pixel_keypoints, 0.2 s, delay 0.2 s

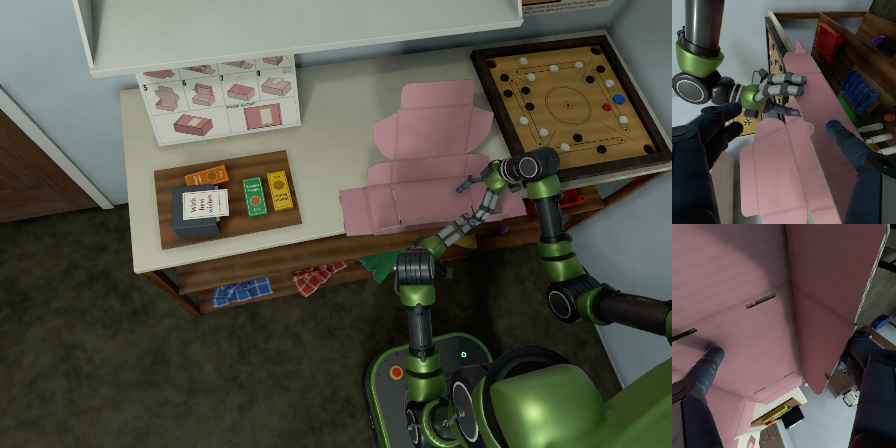R 376 -52 1237, -49 65 58, 10 70 -70, 115, tips 0 -73 143, 12 57 147, -12 61 146. L 309 11 1136, 71 -49 50, -36 36 86, 88, tips 0 54 145, 12 -52 146, -12 -51 146. Base. Camera 1900, 9 -37 -93

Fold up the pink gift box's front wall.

R657430509624458503636496508t500511503i500500500m500498500 L579539505597516503623500502t500500500i500500500m500500500 B500500500
